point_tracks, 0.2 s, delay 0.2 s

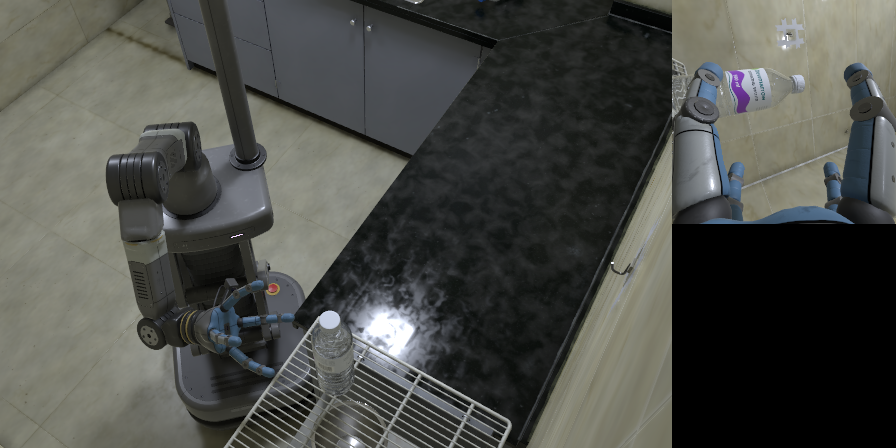R -119 172 1059, 86 -6 -51, -50 13 -86, 126, tips 0 -73 123, 72 0 123, 0 72 123, -72 0 123. Camera 1347, -4 -59 -81
0: (206.2, 326.6, 1.119)
1: (287.0, 317.0, 1.121)
2: (233.7, 340.7, 0.996)
3: (0.000, -0.073, 0.123)
4: (0.072, 0.000, 0.123)
5: (0.000, 0.072, 0.123)
6: (-0.072, 0.000, 0.123)

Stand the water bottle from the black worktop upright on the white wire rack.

done
